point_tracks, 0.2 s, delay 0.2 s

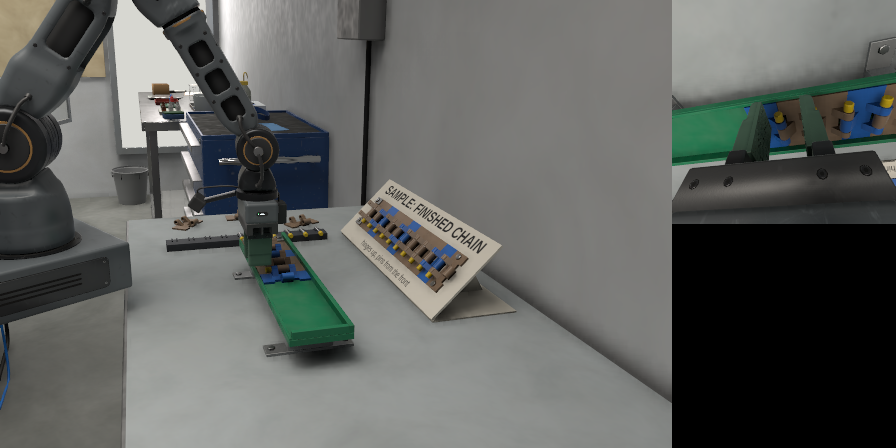R -136 53 1089, -3 96 29, -29 -29 91, 32. Base. Camera 459, 2 -96 -29
0: (256.2, 186.1, 1.055)
1: (259.3, 258.6, 1.066)
2: (254.2, 248.6, 1.113)
base: (0.000, 0.000, 0.000)

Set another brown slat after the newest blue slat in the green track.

0: (236.2, 169.9, 1.139)
1: (237.8, 239.8, 1.134)
2: (236.9, 226.4, 1.212)
